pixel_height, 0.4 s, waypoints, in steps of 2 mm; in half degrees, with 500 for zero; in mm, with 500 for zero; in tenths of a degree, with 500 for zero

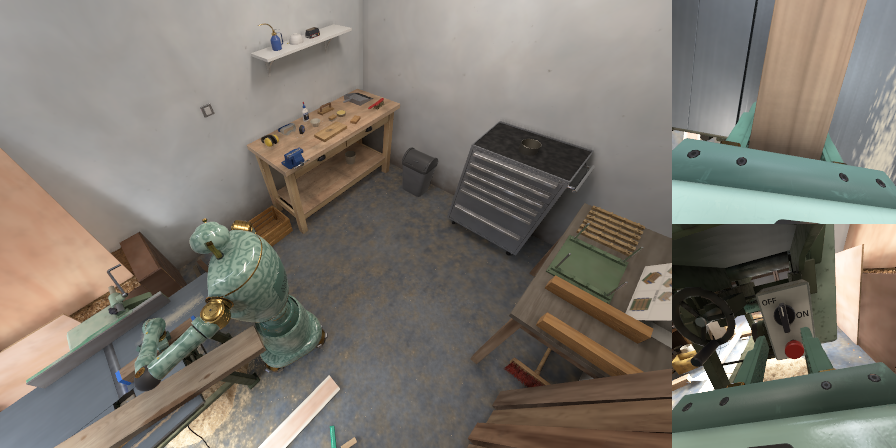R -886 1605 850, -73 0 -69, -69 0 73, 42. L -1008 1416 428, -22 95 -21, -69 1 73, 55. Base. Camera 2236, -6 75 66, 100 8 0

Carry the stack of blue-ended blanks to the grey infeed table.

R219293315 L164348410500500500515
